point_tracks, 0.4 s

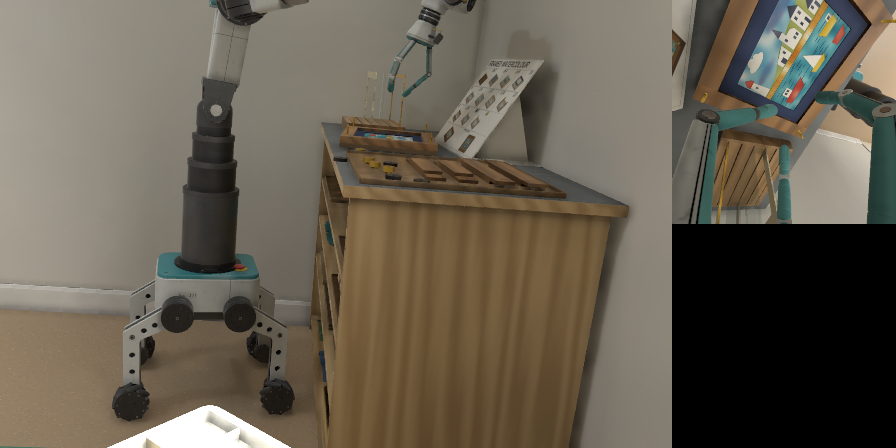R 184 -385 1931, -36 90 24, -93 -36 -5, 65, tips 0 -16 200, 43 25 199, -43 25 199. Base. Camera 1016, 8 -97 -23
0: (414.8, 50.1, 1.902)
1: (412.0, 95.5, 1.933)
2: (384.9, 84.5, 1.929)
3: (0.000, -0.016, 0.200)
4: (0.043, 0.025, 0.199)
5: (-0.043, 0.025, 0.199)
base: (0.000, 0.000, 0.000)

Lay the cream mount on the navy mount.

0: (392.3, 26.3, 1.971)
1: (391.0, 69.4, 2.001)
2: (371.2, 63.9, 1.998)
4: (0.026, 0.015, 0.199)
5: (-0.027, 0.016, 0.199)
